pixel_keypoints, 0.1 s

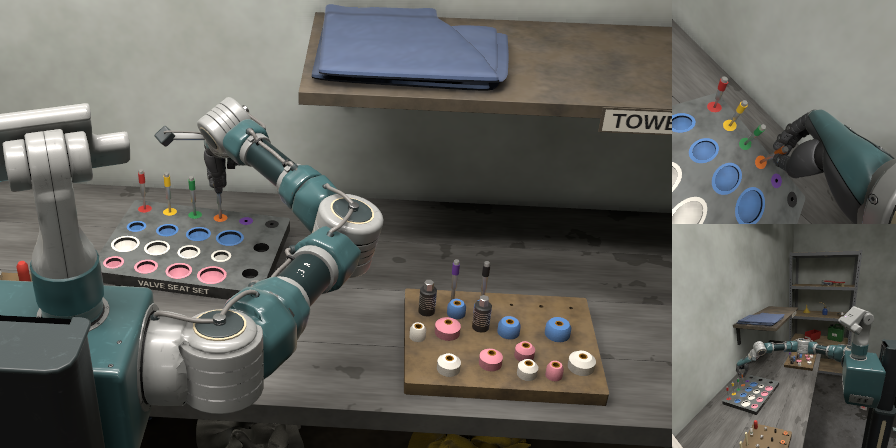R -218 -75 1808, -3 78 63, -15 -63 77, 3, tips 16 37 125, 25 55 126, 6 55 125, -10 42 58, -22 41 53. Base. Camera 1058, 2 -83 -56

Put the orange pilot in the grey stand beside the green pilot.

R379358501383443502382435499t501508498i499495498m500498499r500500500l500500500
